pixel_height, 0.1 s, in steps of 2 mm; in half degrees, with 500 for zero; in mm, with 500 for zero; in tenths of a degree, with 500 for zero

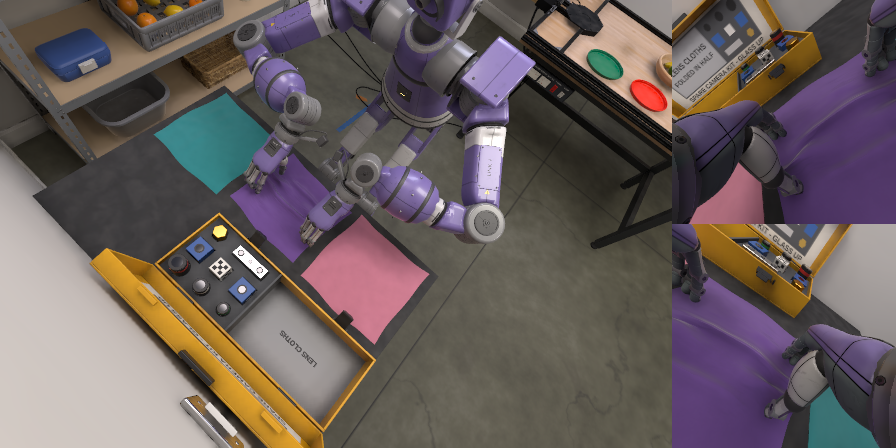R -3 847 511, 0 100 -1, -70 -1 -72, 73, tips 15 4 125, 20 94 127, 4 90 125, -12 93 122. L 129 848 383, -1 100 -1, 70 1 72, 72, tips 15 -4 125, 21 -89 126, 4 -93 125, -12 -92 121. Base. Camera 1663, 19 89 41, 98 -21 0

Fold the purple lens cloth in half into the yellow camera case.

R268179406500500500460t502531497i500485500m500492499r500498500 L314226405500500500460t502471497i500513500m500509500r500503500
